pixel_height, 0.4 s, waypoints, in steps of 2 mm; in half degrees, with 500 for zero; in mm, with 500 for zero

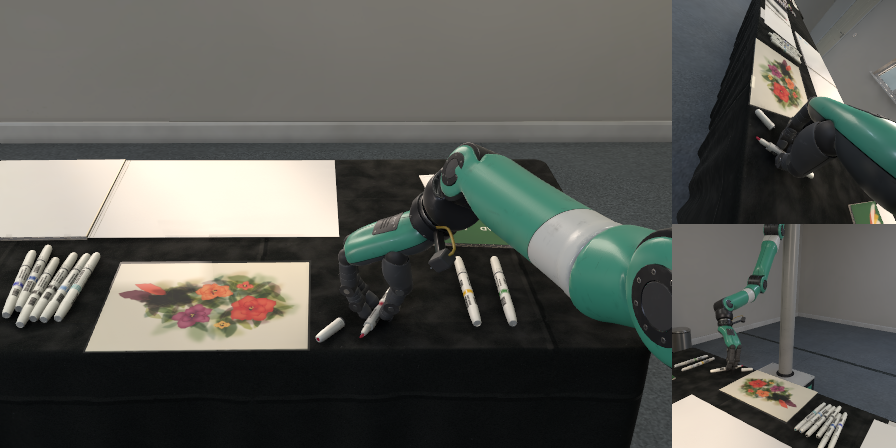R 60 626 834, 6 99 13, -91 0 42, 8, tips 22 44 153, 30 73 155, 6 72 155. Camera 1388, 0 51 86, 100 0 0

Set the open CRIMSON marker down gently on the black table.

R373316380500508499492t501507498i500497499m500497499
